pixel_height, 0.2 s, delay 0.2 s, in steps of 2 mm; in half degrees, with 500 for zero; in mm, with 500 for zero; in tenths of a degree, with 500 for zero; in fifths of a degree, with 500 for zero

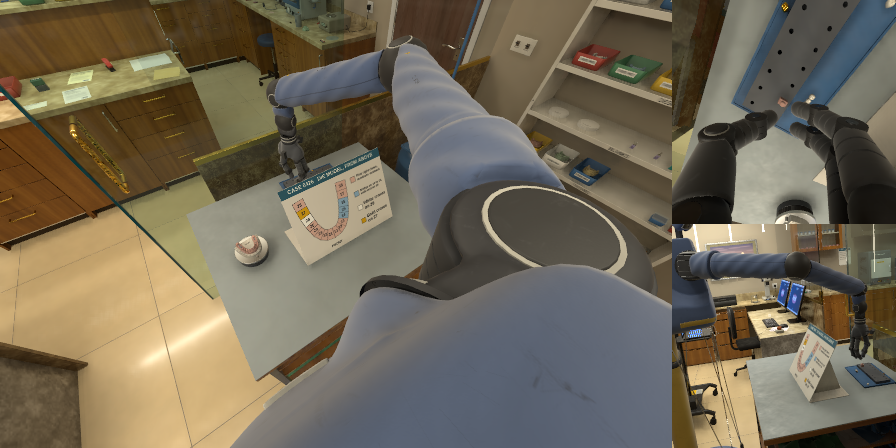R -182 764 857, 0 100 -2, 86 -1 -50, 16, tips 0 -20 177, 15 19 178, -15 19 178. Base. Head -45 52. Camera 1733, 0 79 61, 100 0 0

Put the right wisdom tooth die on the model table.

R296176477501504500500t500500500i500500500m500500500
